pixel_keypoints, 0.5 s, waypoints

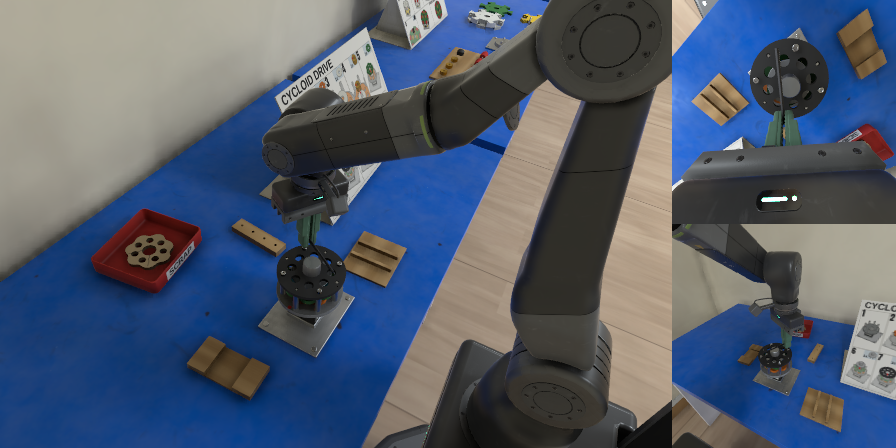R -48 22 807, -9 72 69, -86 30 -42, 3. Base. Camera 736, 9 -72 -69

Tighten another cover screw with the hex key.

R475435503476513503468522502 B500500500
